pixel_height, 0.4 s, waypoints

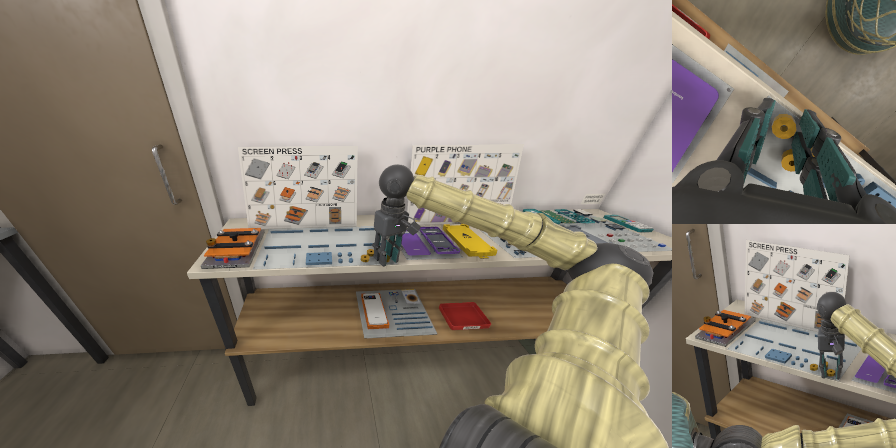R 153 410 556, 0 100 0, -91 0 -42, 33. Base. Head -35 28. Camera 432, 0 48 88, 100 0 0

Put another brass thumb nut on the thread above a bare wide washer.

R385254023500502500484 B500500500
